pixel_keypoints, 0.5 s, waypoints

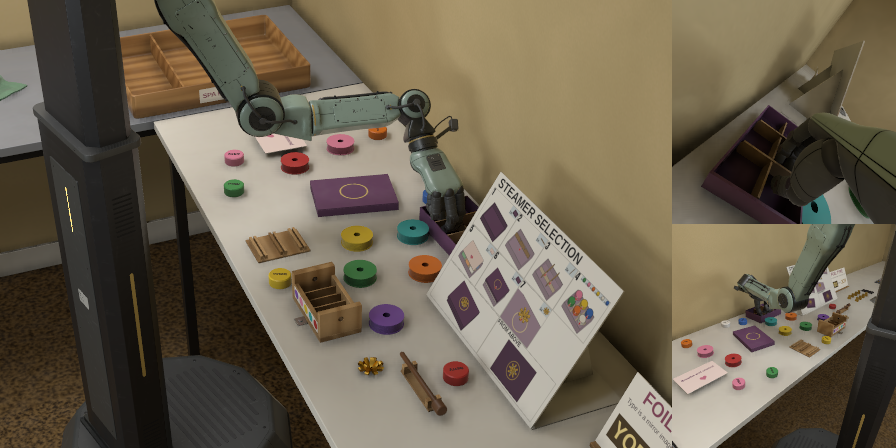R 243 -6 2460, 4 88 48, 38 43 -82, 16, tips 20 39 148, 31 73 150, 9 74 150, -13 49 78. Base. Camera 1390, 0 -83 -55

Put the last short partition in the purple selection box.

R609408495605477494612485496t500500500i500500500m501501500r500499501 B501500500
